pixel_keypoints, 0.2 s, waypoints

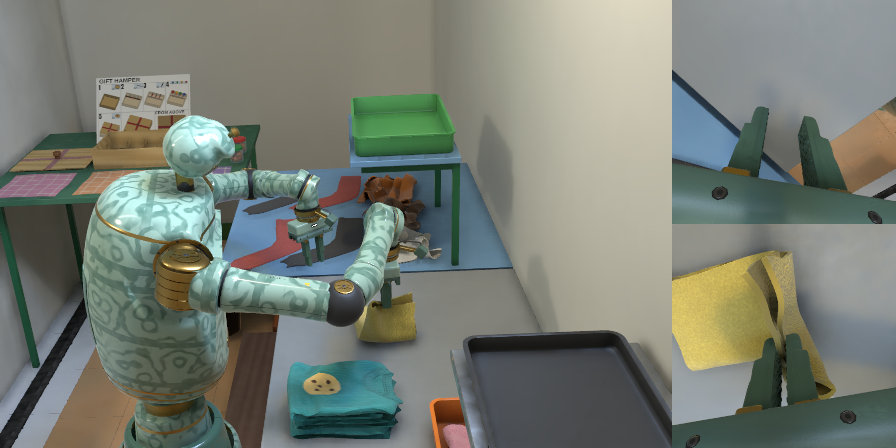R 118 182 1865, 5 90 44, 15 43 -89, 6. L -57 94 2126, 12 91 39, -82 31 -47, 27. Base. Camera 1027, -5 -92 -40

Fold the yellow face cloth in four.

R543528531544589530546599526 L472490500470555500485546500 B500500500
